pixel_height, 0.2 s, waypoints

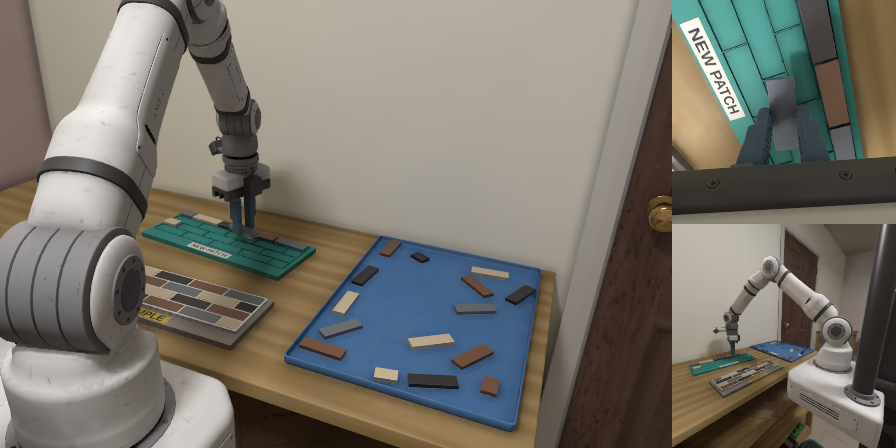R -171 490 1044, 1 100 0, 67 -1 74, 21. Base. Camera 549, 2 42 91, 100 -4 0

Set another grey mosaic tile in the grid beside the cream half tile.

R221219056500491500479 B500500500
